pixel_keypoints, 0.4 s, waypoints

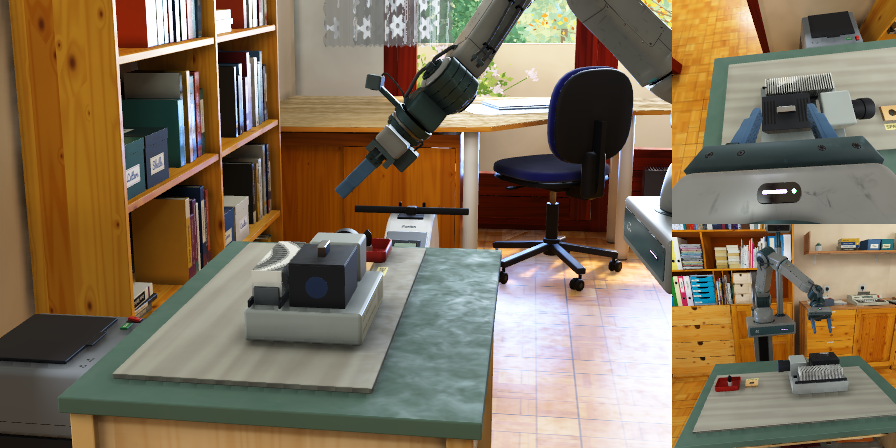R 20 -63 1648, -69 66 29, 19 -23 96, 65. Camera 1317, -1 -97 -23

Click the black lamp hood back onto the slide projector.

done
